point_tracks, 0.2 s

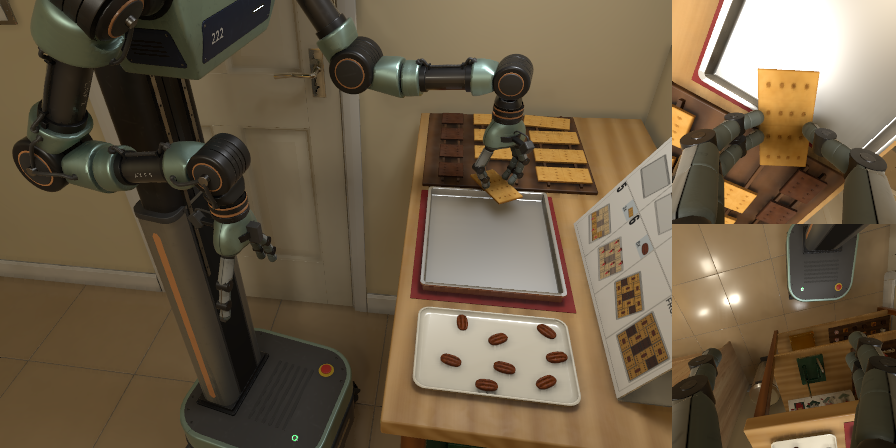R -152 97 906, 6 78 62, 36 -60 72, 126, tips 0 -75 146, 12 74 147, -12 74 147. L 353 -98 1159, 6 78 62, -94 25 -22, 39, tips 0 28 146, 12 -28 147, -12 -28 147. Base. Camera 728, -6 -78 -62
0: (233.0, 225.3, 0.831)
1: (224.0, 310.6, 0.853)
2: (265.1, 252.6, 0.958)
3: (0.000, -0.075, 0.146)
4: (0.012, 0.074, 0.147)
5: (-0.012, 0.074, 0.147)
10: (504.1, 129.4, 1.084)
11: (484.7, 181.4, 1.152)
12: (508.3, 175.1, 1.165)
13: (0.000, 0.028, 0.146)
14: (0.012, -0.028, 0.147)
15: (-0.012, -0.028, 0.147)
base: (0.000, 0.000, 0.000)

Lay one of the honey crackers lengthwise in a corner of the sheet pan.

0: (232.6, 225.7, 0.831)
1: (223.7, 311.0, 0.853)
2: (264.8, 253.0, 0.958)
10: (504.0, 129.4, 1.083)
11: (487.7, 180.6, 1.153)
12: (505.2, 175.9, 1.163)
13: (0.000, 0.021, 0.144)
14: (0.012, -0.023, 0.145)
15: (-0.012, -0.023, 0.145)
base: (0.001, 0.005, -0.026)
